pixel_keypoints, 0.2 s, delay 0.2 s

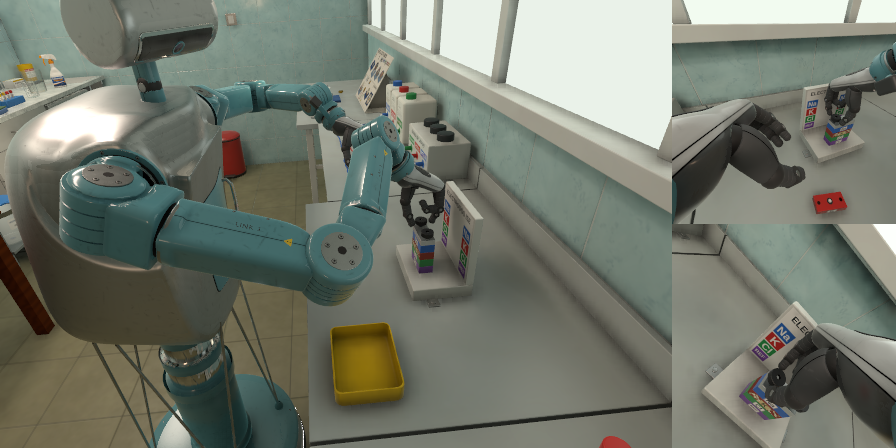R 185 -11 830, 7 86 51, 98 -15 12, 17, tips 15 24 124, 15 69 125, 6 43 74. L 69 -140 948, 9 98 -16, -100 9 -3, 43, tips 15 -18 124, 21 -75 126, 4 -76 125. Base. Camera 561, -6 -86 -51

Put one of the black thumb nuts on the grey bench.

R587414500577493501592489500t500502500i500491500m500500500 L522345500513415500540412500t500500500i500500500m500500500 B500500500
